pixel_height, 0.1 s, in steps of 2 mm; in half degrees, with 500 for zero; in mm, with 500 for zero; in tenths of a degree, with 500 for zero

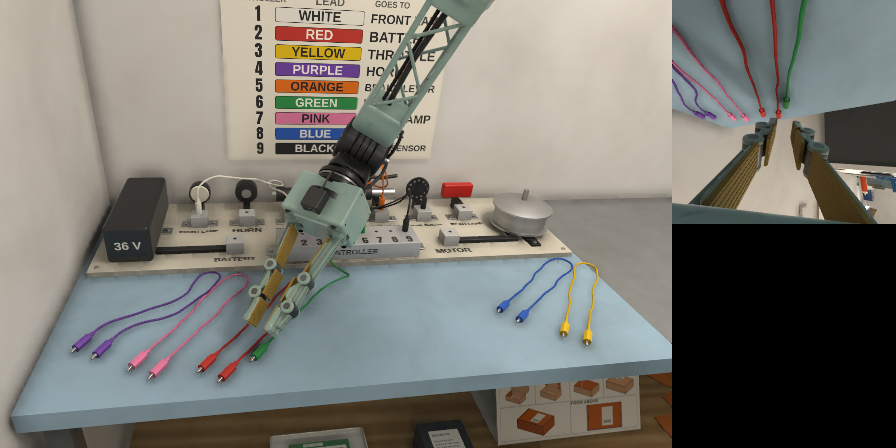R -77 493 586, -42 58 -70, 86 0 -52, 27. Base. Camera 1414, 3 49 87, 100 -6 0

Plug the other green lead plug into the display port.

R266318455500499500500 B500500500
